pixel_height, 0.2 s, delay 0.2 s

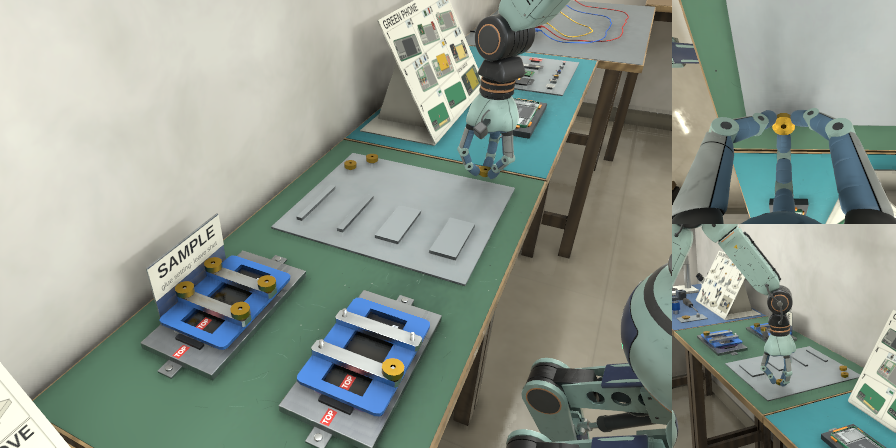R 278 505 937, 0 100 0, -54 0 84, 21, tips 0 -18 146, 15 9 146, -16 9 146. Base. Camera 554, -1 56 83, 100 2 0

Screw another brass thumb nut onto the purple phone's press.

R474171062508444508485t500512495i484491491m515491492 B500500500
